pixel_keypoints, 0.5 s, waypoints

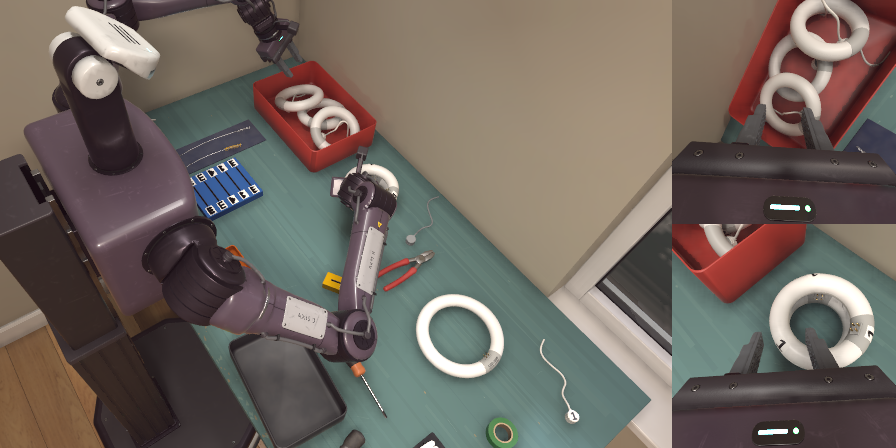R 42 -96 1372, -1 -12 99, 99 10 3, 52. L -119 -439 1474, 39 44 81, -47 85 -23, 43. Base. Camera 1134, 8 -58 -81

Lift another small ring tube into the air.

R514443542498437538525441538 L435216500451276500462249500 B500500500
